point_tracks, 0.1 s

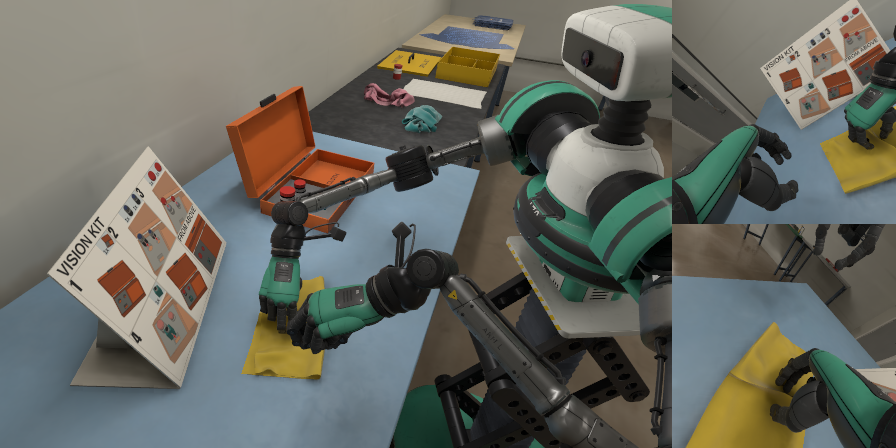R -98 199 910, -7 82 57, -5 57 -82, 24, tips 14 25 125, 24 65 125, 6 62 125, -10 40 66, -21 39 59. L -24 177 676, -24 75 61, 97 17 17, 30, tips 15 -24 124, 23 -69 126, 6 -69 125, -10 -40 66, -22 -39 60. Base. Camera 1555, 6 -82 -57
0: (288.5, 276.0, 0.841)
1: (289.1, 311.6, 0.927)
2: (286.3, 327.5, 0.892)
3: (0.014, 0.025, 0.125)
4: (0.024, 0.065, 0.125)
5: (0.006, 0.062, 0.125)
6: (-0.010, 0.040, 0.066)
7: (-0.021, 0.039, 0.059)
10: (338.4, 286.3, 0.603)
11: (335.0, 340.2, 0.681)
12: (303.1, 336.1, 0.672)
13: (0.015, -0.024, 0.124)
14: (0.023, -0.069, 0.126)
15: (0.006, -0.069, 0.125)
16: (-0.010, -0.040, 0.066)
17: (-0.022, -0.039, 0.060)
base: (0.000, 0.000, 0.000)

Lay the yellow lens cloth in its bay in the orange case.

0: (288.4, 277.3, 0.844)
1: (288.8, 314.4, 0.927)
2: (286.7, 326.5, 0.900)
3: (0.015, 0.032, 0.124)
4: (0.024, 0.060, 0.125)
5: (0.006, 0.057, 0.125)
10: (337.6, 286.6, 0.603)
11: (334.4, 340.5, 0.681)
12: (302.4, 336.4, 0.672)
